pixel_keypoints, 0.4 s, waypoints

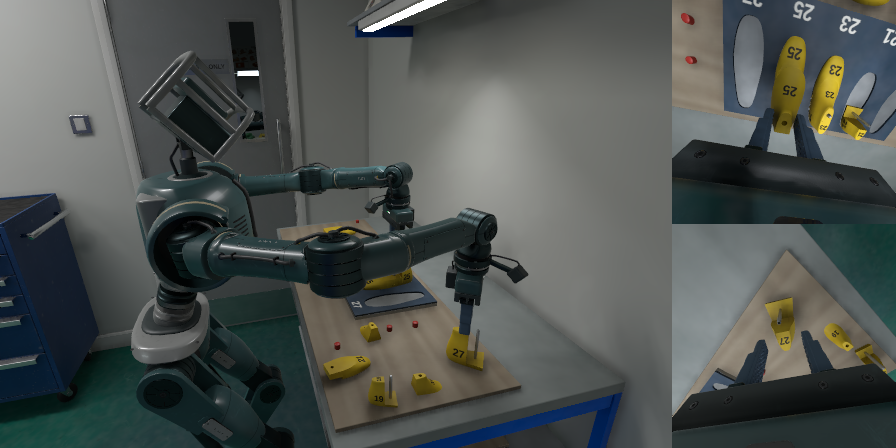R 270 200 769, 4 94 35, -39 34 -86, 48. L 172 64 1059, 3 93 35, -23 -34 91, 29. Base. Camera 579, -4 -94 -35

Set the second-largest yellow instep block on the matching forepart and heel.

R633574507 L560485508556539503561547512 B500500500
